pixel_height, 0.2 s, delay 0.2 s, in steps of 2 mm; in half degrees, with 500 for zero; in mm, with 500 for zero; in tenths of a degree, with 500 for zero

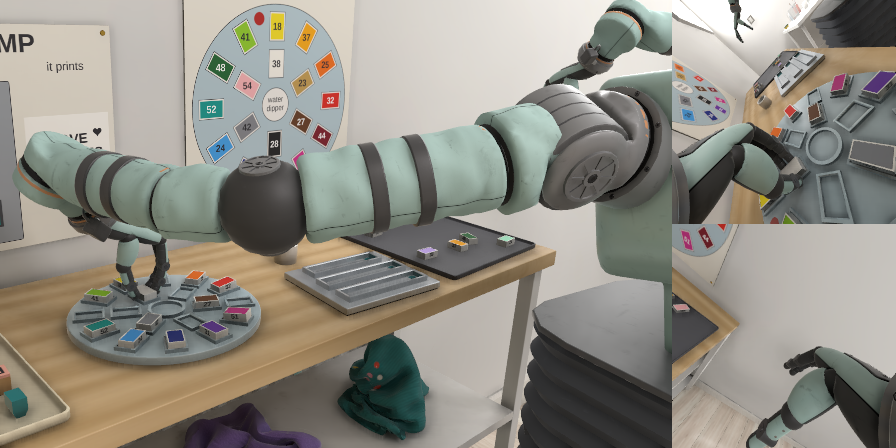R 435 190 1299, 0 100 0, -55 0 84, 81, tips 13 -10 103, 18 89 104, 3 90 105. L -233 371 824, 2 100 3, -64 4 -77, 15, tips 13 -25 105, 18 -53 106, 4 -53 105. Base. Camera 1199, 2 31 95, 100 -5 0

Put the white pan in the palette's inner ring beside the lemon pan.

R556117505500500500500 L143287414500500500507t500503500i500496500m500495500 B500500500
